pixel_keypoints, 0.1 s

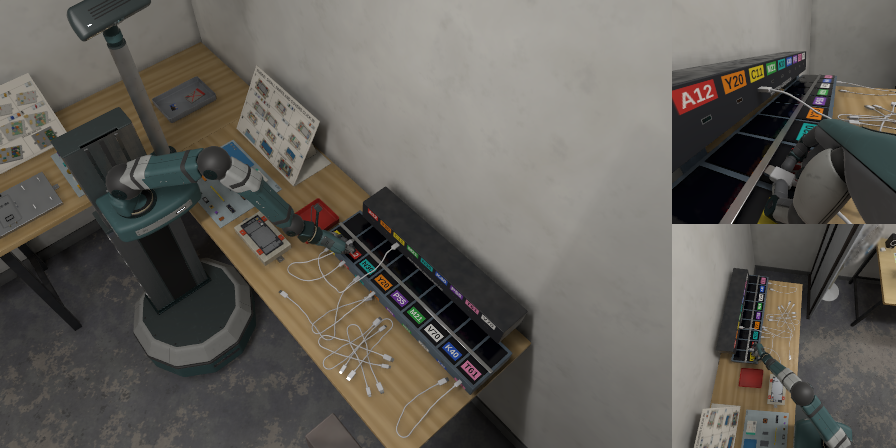R 48 69 1949, 54 4 84, 65 61 -44, 4, tips 18 33 106, 18 61 108, 7 43 68. Base. Camera 1703, -3 -57 -82

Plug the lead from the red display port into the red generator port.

R494525496511523495514528497t500503499i501496498m500500497 B500500500
